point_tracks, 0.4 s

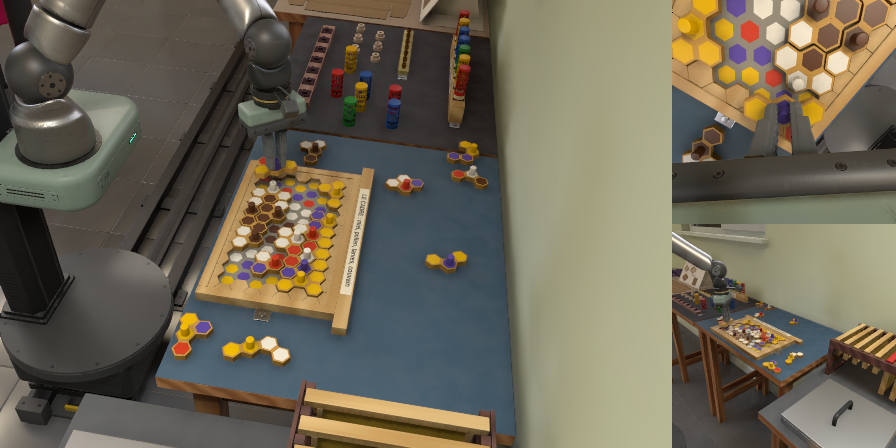R -111 -116 1190, 0 80 60, -86 30 -41, 11. Base. Camera 779, 6 -74 -67
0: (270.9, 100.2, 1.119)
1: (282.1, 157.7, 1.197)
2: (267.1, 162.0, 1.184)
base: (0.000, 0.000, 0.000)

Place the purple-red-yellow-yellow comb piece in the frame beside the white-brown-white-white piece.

0: (271.7, 104.0, 1.124)
1: (280.3, 161.7, 1.200)
2: (270.6, 164.6, 1.191)
